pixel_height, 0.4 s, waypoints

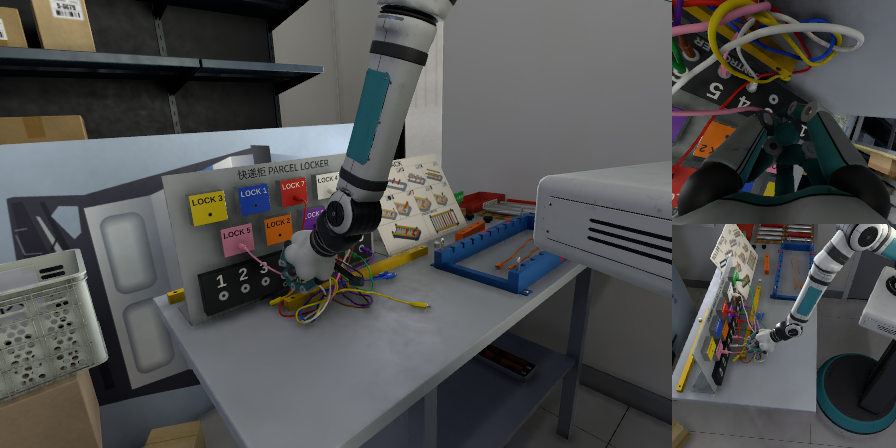R -116 294 668, -54 65 53, -83 -30 -47, 25, tips 0 17 120, 5 0 143, -15 -21 75, 12 -15 97, -6 0 143. Base. Camera 386, -2 27 96, 100 7 0

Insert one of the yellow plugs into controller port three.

R289279091501500501507t500511483i492501495m502502516r500498496l508501495 B500500499
